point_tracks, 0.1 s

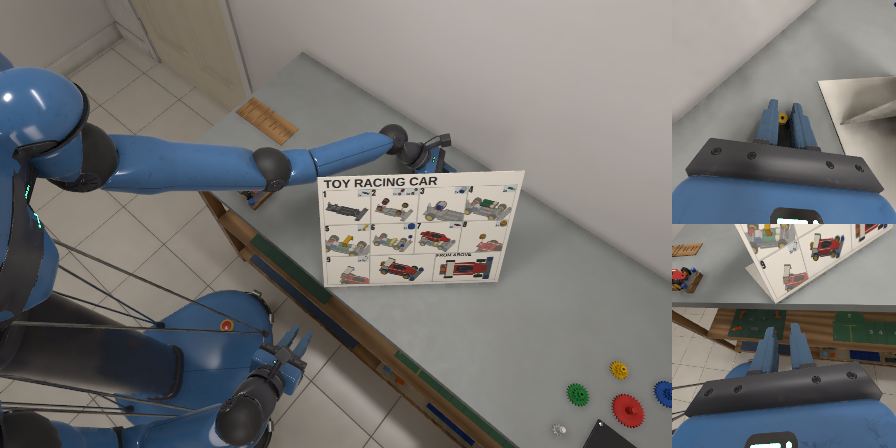R -74 235 890, 38 -42 83, 89 40 -21, 20. L 319 -110 1130, 81 44 39, -27 87 -41, 19. Base. Camera 1002, -2 -43 -90
0: (270.6, 375.8, 0.791)
1: (291.1, 330.6, 0.894)
2: (308.1, 339.3, 0.886)
10: (422.2, 159.4, 1.083)
11: (453.9, 187.9, 1.122)
12: (456.2, 175.6, 1.138)
base: (0.000, 0.000, 0.000)

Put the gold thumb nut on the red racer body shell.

0: (270.7, 375.9, 0.791)
1: (291.2, 330.7, 0.894)
2: (308.1, 339.4, 0.886)
10: (422.2, 159.3, 1.082)
11: (454.5, 184.8, 1.125)
12: (455.7, 178.4, 1.134)
